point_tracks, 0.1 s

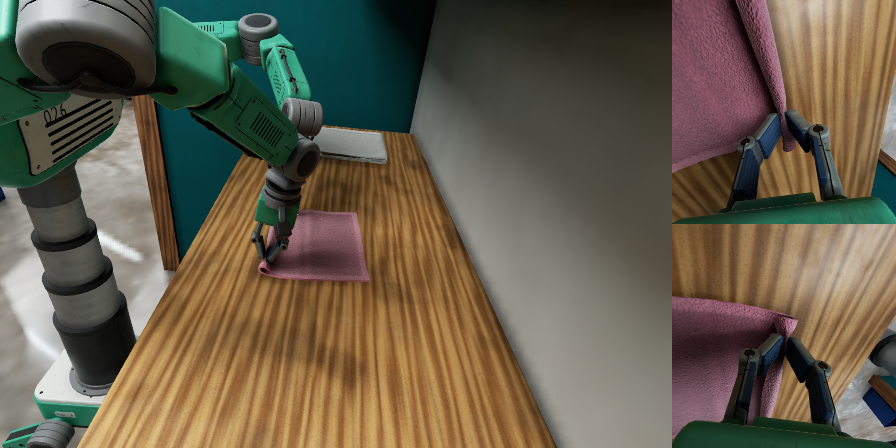R -135 57 752, -28 80 52, -96 -24 -14, 6. L -133 -48 914, -28 80 52, -96 -24 -14, 6. Base. Camera 506, 10 -84 -54
0: (278.5, 201.2, 0.689)
1: (272.7, 253.7, 0.754)
2: (259.5, 250.6, 0.750)
10: (290.3, 157.8, 0.851)
11: (274.1, 201.4, 0.912)
12: (284.7, 204.1, 0.916)
base: (0.000, 0.000, 0.000)

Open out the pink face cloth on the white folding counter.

0: (271.0, 207.7, 0.696)
1: (263.0, 258.7, 0.760)
2: (249.5, 255.0, 0.755)
10: (284.4, 163.4, 0.859)
11: (266.2, 205.3, 0.918)
12: (276.8, 208.4, 0.923)
